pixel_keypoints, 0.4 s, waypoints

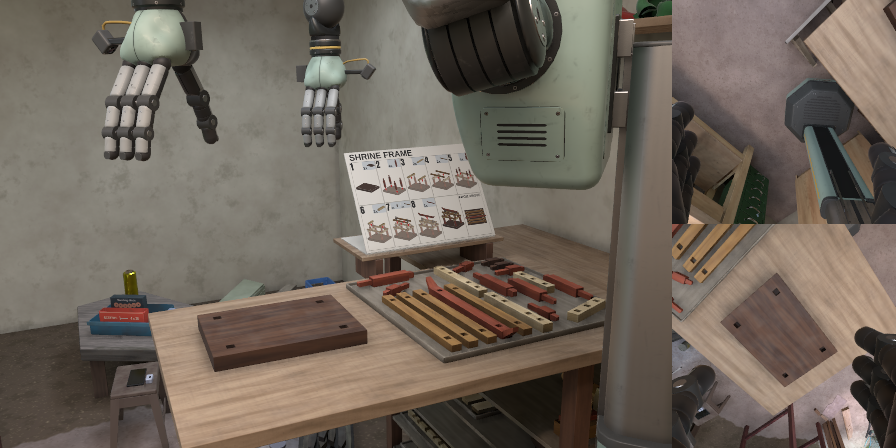R -15 -173 1197, 3 97 23, -25 23 -94, 106, tips 0 -63 146, 23 60 147, 0 60 147, -23 60 147. L -198 -103 747, 3 97 24, 44 -23 87, 126, tips 0 76 145, 23 -74 147, 0 -74 147, -23 -74 147. Base. Camera 559, -3 -97 -24

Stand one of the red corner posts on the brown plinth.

R513307557515392544517400567t500511500i500482499m500482499r500482499 L326216500373362500292381500 B500500500
